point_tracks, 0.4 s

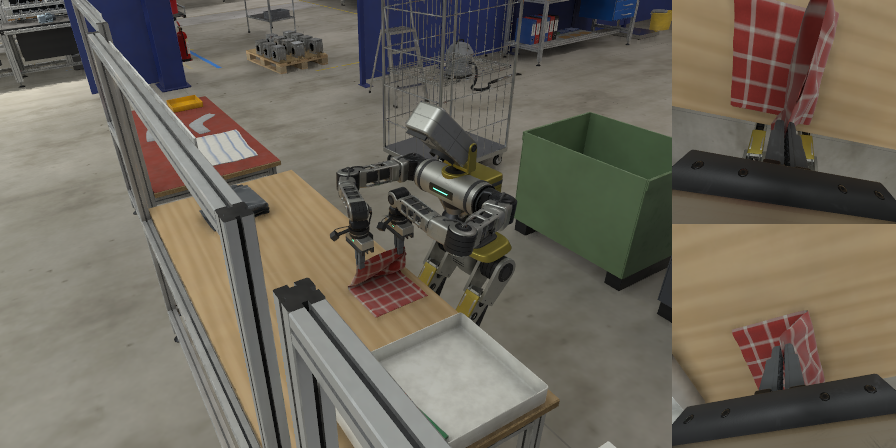R 83 137 1793, 6 85 52, -46 -44 77, 5. L 221 91 1853, 6 86 51, -46 -43 77, 3. Base. Camera 1977, -6 -86 -51
0: (358.2, 233.5, 1.731)
1: (361.2, 265.1, 1.784)
2: (357.6, 261.5, 1.803)
10: (398.0, 219.4, 1.792)
11: (396.1, 247.2, 1.862)
12: (399.8, 250.3, 1.844)
base: (0.000, 0.000, 0.000)

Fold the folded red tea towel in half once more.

0: (364.0, 245.6, 1.719)
1: (366.7, 277.0, 1.771)
2: (363.2, 273.6, 1.789)
10: (404.2, 231.1, 1.779)
11: (401.9, 258.5, 1.850)
12: (406.0, 262.0, 1.830)
